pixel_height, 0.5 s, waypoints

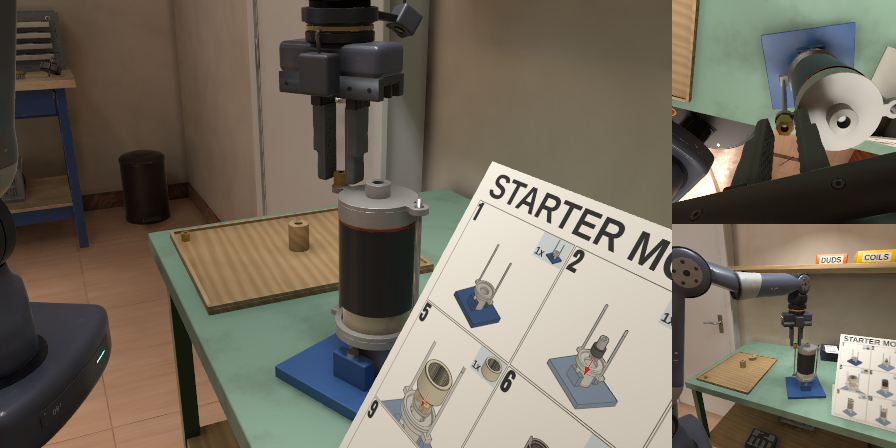R 4 171 612, 0 100 0, 83 0 -56, 21. Camera 394, 0 35 94, 100 1 0

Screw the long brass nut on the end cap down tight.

R339168223500367500500
